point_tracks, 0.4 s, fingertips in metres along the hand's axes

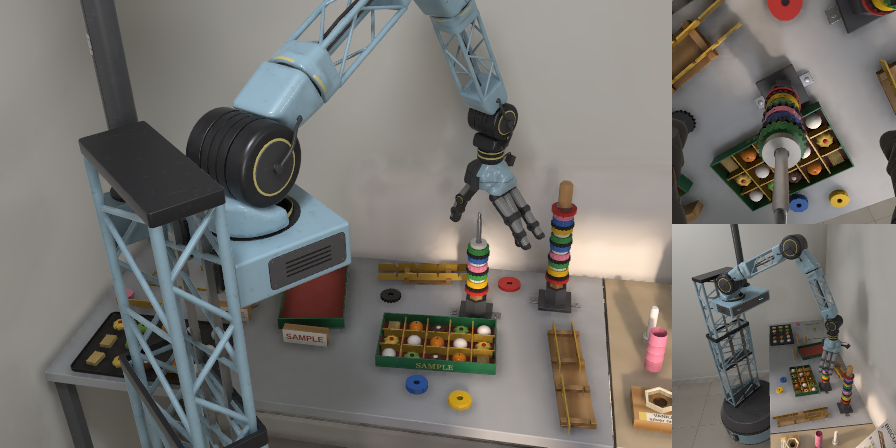R 357 5 1908, 5 86 51, 72 32 -62, 152, tips 0 -91 176, 30 122 159, 0 91 178, -30 124 157. Base. Camera 2009, -6 -86 -51
0: (488.3, 179.9, 1.847)
1: (456.4, 213.4, 1.962)
2: (517.2, 237.1, 1.855)
3 thumb: (0.000, -0.091, 0.176)
4 index: (0.030, 0.122, 0.159)
5 middle: (0.000, 0.091, 0.178)
6 ring: (-0.030, 0.124, 0.157)
base: (0.000, 0.000, 0.000)

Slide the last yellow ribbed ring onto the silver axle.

0: (481.1, 185.2, 1.817)
1: (451.9, 220.4, 1.924)
2: (507.3, 241.7, 1.832)
3 thumb: (0.000, -0.078, 0.176)
4 index: (0.030, 0.125, 0.158)
5 middle: (0.000, 0.076, 0.178)
6 ring: (-0.030, 0.124, 0.158)
